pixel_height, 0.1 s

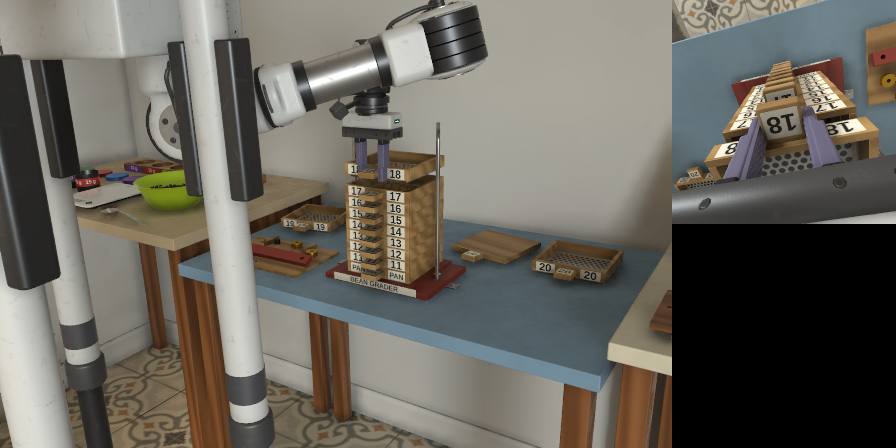R 60 292 1240, -1 100 -2, -81 0 59, 35. Base. Camera 535, -1 30 95, 100 4 0

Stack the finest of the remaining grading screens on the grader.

R372174240500499500465 B500500500
